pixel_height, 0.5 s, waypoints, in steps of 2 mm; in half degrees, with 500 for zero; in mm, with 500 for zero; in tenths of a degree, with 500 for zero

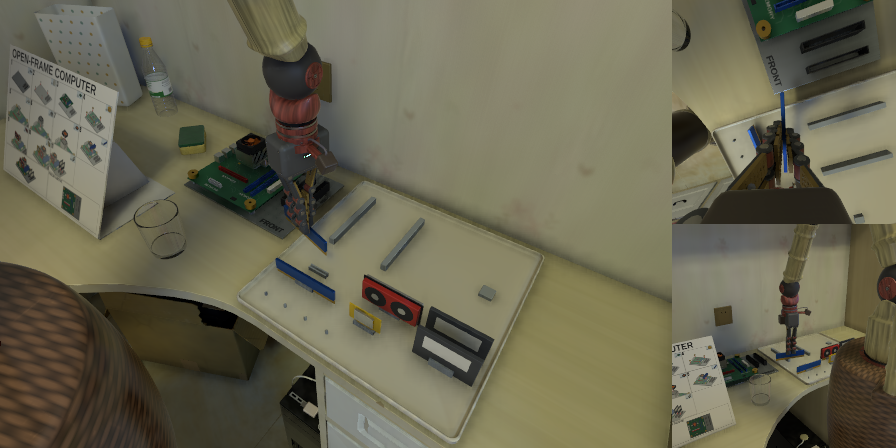R -61 507 560, 0 100 -1, 79 1 62, 5. Base. Camera 1379, 0 68 73, 100 0 0

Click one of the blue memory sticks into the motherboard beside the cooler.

R276172440500593499495 B500500500
